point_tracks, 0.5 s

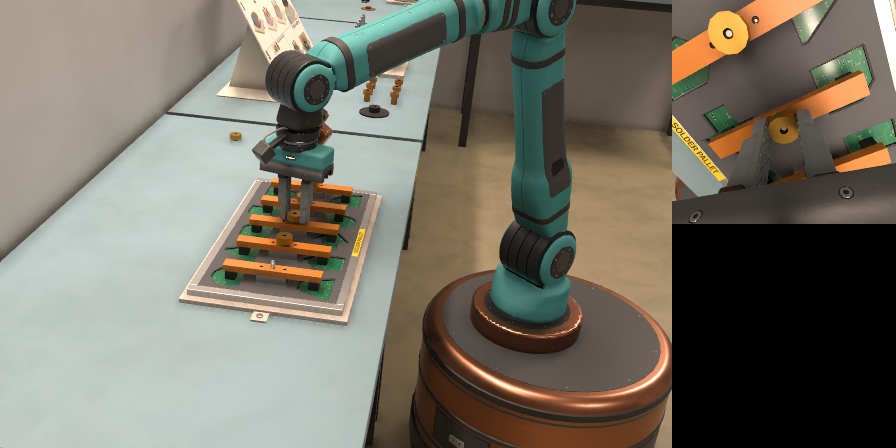R -68 -19 1353, -6 89 45, -92 -22 32, 24. Camera 647, 6 -89 -44
0: (296.5, 144.0, 1.300)
1: (306.1, 214.7, 1.346)
2: (281.9, 208.9, 1.360)

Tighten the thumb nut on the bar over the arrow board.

0: (296.2, 144.1, 1.301)
1: (306.4, 217.2, 1.338)
2: (281.4, 206.5, 1.370)
